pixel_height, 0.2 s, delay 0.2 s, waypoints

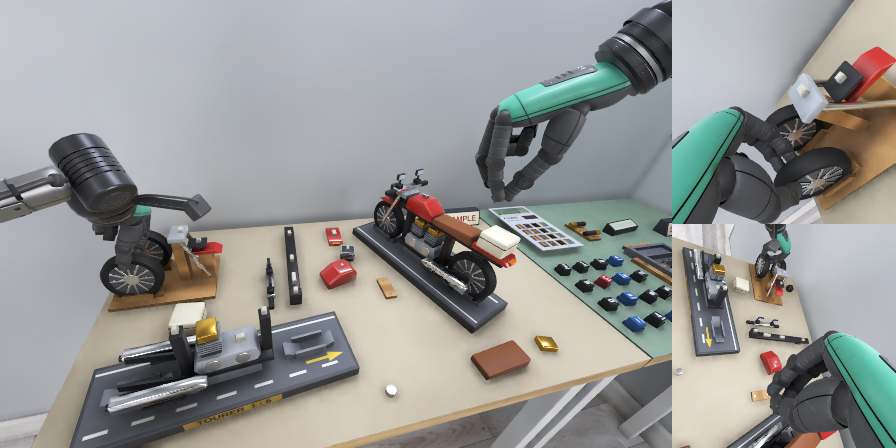R 208 137 309, 0 100 0, -93 0 36, 0, tips 16 44 123, 24 53 125, 6 50 125, -10 42 60, -21 40 55. L -317 329 373, -32 94 -9, 25 -1 -97, 15, tips 15 -31 124, 24 -61 125, 7 -61 125, -10 -41 62, -21 -40 55. Base. Camera 423, 4 54 84, 100 -7 0

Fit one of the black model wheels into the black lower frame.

R505188286t500502500i500499500m499499499r500500500l500500500 L121242123500500500486t502480493i498510497m499509496r500500496l500500498 B500500500
